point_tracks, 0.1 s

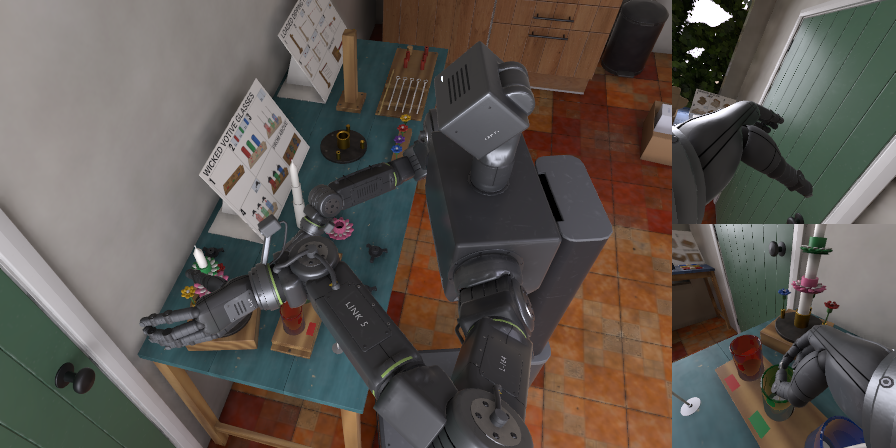R -91 131 1354, 16 95 28, -98 19 -8, 0, tips 14 29 90, 16 43 92, 6 37 61, -8 34 53, -18 33 49. L -223 100 720, -90 -5 42, 37 -59 72, 81, tips 13 10 103, 18 -89 104, 3 -89 105, -11 -90 102, -24 -88 86. Base. Camera 2066, -5 -62 -78
0: (290.5, 229.8, 1.321)
1: (302.9, 273.6, 1.355)
2: (295.2, 275.1, 1.353)
3: (0.014, 0.029, 0.090)
4: (0.016, 0.043, 0.092)
5: (0.006, 0.037, 0.061)
6: (-0.008, 0.034, 0.053)
7: (-0.018, 0.033, 0.049)
10: (244.1, 307.3, 0.669)
11: (191.1, 272.6, 0.756)
12: (147.3, 324.4, 0.684)
13: (0.013, 0.010, 0.103)
14: (0.018, -0.089, 0.104)
15: (0.003, -0.089, 0.105)
16: (-0.011, -0.090, 0.102)
17: (-0.024, -0.088, 0.086)
base: (0.000, 0.000, 0.000)

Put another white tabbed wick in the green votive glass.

0: (290.9, 230.8, 1.323)
1: (303.3, 274.4, 1.357)
2: (295.4, 276.0, 1.355)
3: (0.015, 0.031, 0.090)
4: (0.016, 0.042, 0.092)
10: (244.2, 307.2, 0.669)
11: (191.1, 272.6, 0.756)
12: (147.3, 324.3, 0.684)
